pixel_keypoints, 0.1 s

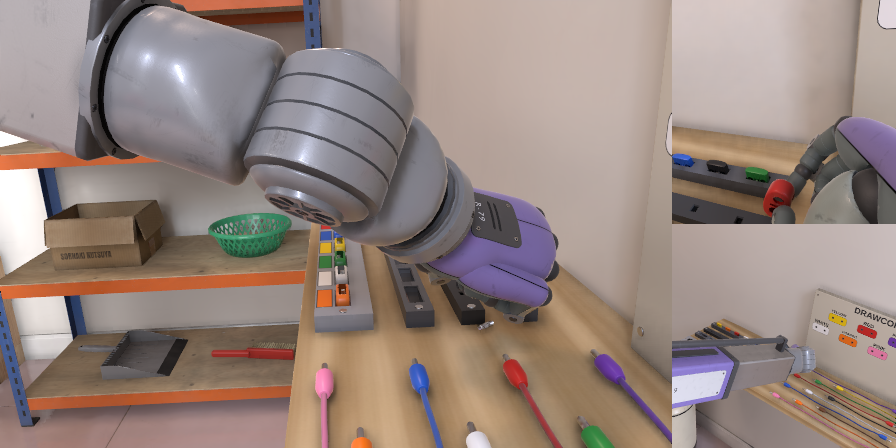R 114 45 429, 3 52 86, 100 -5 0, 0, tips 17 37 103, 19 61 104, 7 34 78, -8 29 71, -17 31 64. Base. Camera 212, -5 -96 -28

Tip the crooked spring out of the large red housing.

R668419532626582495650580495t500501500i500499499m500500501r500500499l500500501 B500500500
